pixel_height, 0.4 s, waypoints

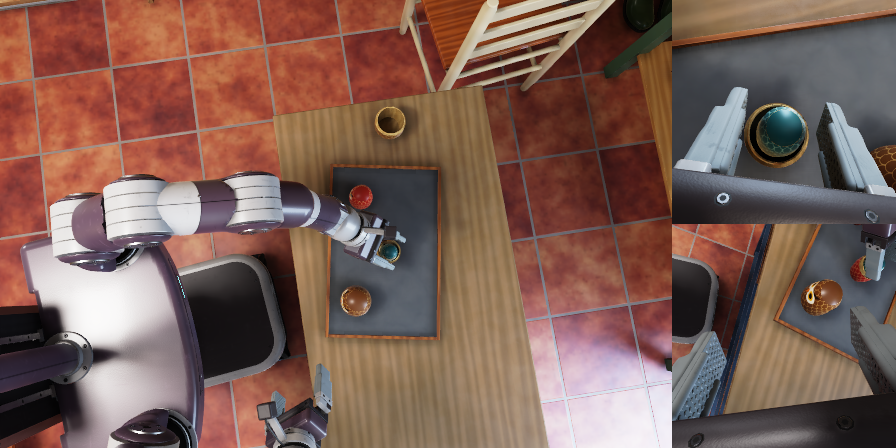R -54 1117 -165, 2 82 58, 77 -38 51, 94. L 135 1332 92, 63 73 -27, -39 0 -92, 54. Base. Camera 1416, 1 99 11, 100 -1 0

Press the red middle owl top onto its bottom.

R300386299500500500500 L383231105500500500530 B500500500
